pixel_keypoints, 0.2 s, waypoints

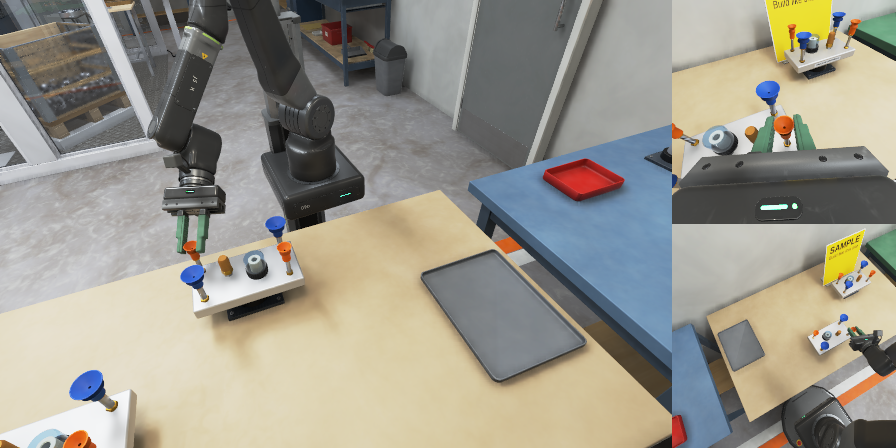R -283 45 685, 4 96 -29, -100 5 3, 26. Base. Camera 1479, -6 -75 -66

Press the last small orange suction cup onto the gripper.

R361451506366535507348537507 B500500500
